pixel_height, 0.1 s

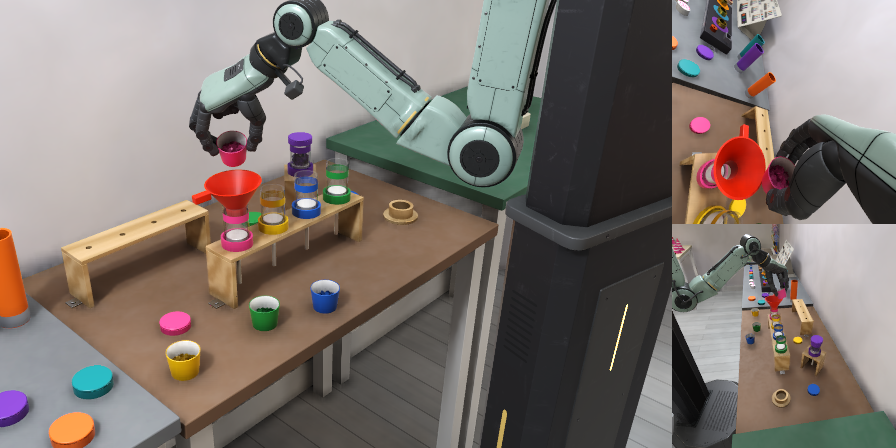R -176 445 1146, -2 94 35, -100 0 -5, 44, tips 20 23 149, 31 87 150, 8 87 150, -13 52 68. Camera 733, 1 47 89, 100 -2 0

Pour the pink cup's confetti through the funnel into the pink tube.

R231142288502500500485t500510499i500498500m500493498r500500500
